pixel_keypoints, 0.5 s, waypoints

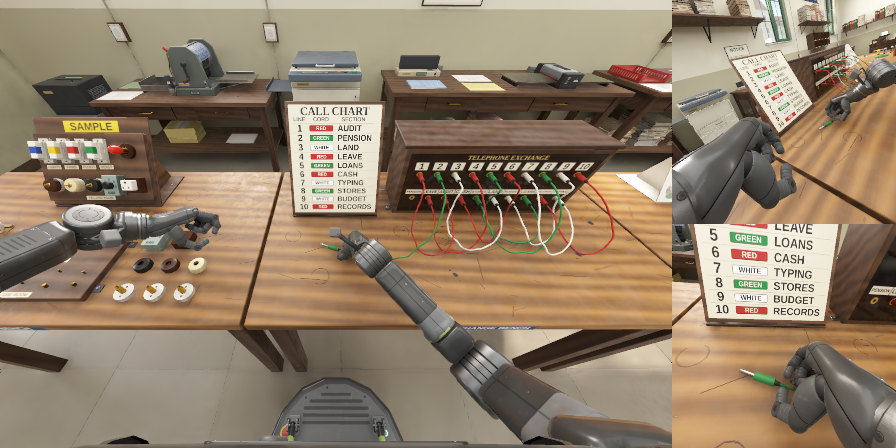R 19 86 732, -47 44 76, 37 -68 63, 7, tips 18 31 106, 18 62 107, 7 44 74, -10 40 66, -22 39 59. L -321 38 588, 53 57 63, -54 80 -28, 7, tips 18 -31 106, 18 -63 108, 6 -43 74, -10 -40 66, -21 -39 60. Base. Head 0 46. Camera 611, 0 -68 -73

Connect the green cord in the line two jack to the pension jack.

R522520533500546525505534533t500500501i500499500m500500500r500500500l500500500 L332478499373528498382512501t500500500i500500500m500500500r500499499l499499499 B500500500
